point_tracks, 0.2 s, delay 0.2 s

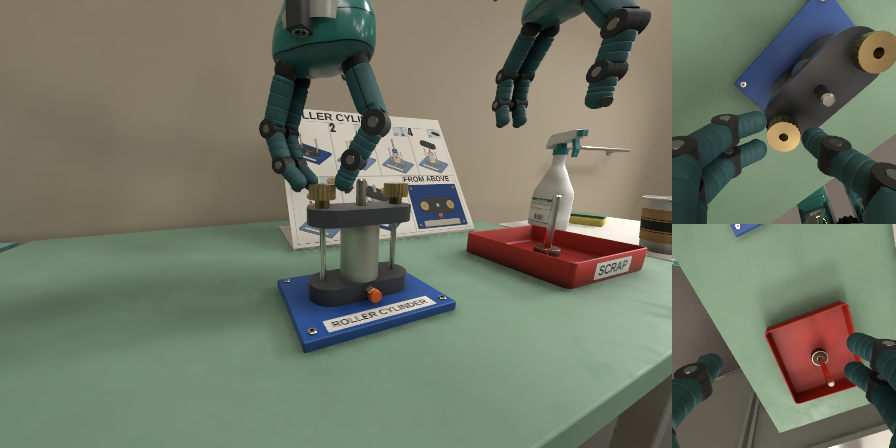R 237 -134 274, -1 97 23, -4 -23 97, 90, tips 0 -54 145, 12 53 147, -12 53 146. L -12 -47 229, -1 98 22, 90 10 -42, 25, tips 0 22 145, 12 -21 146, -12 -20 146. Base. Head 1 13. Camera 141, 0 -98 -22
0: (571.4, -25.5, 0.246)
1: (600.4, 89.2, 0.221)
2: (510.3, 113.7, 0.327)
3: (0.000, -0.054, 0.145)
4: (0.012, 0.053, 0.147)
5: (-0.012, 0.053, 0.146)
10: (321.3, 25.9, 0.203)
11: (344.1, 173.8, 0.220)
12: (301.6, 173.0, 0.239)
13: (0.000, 0.022, 0.145)
14: (0.012, -0.021, 0.146)
15: (-0.012, -0.020, 0.146)
base: (0.000, 0.000, 0.000)
head: (0.024, 0.223)

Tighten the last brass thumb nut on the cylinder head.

0: (570.8, -24.4, 0.247)
1: (600.1, 90.0, 0.221)
2: (510.0, 114.4, 0.328)
3: (0.000, -0.055, 0.145)
4: (0.012, 0.052, 0.146)
5: (-0.012, 0.052, 0.146)
10: (320.2, 27.3, 0.204)
11: (342.2, 173.6, 0.241)
12: (298.4, 173.9, 0.219)
13: (0.000, 0.022, 0.146)
14: (0.012, -0.020, 0.146)
15: (-0.012, -0.021, 0.146)
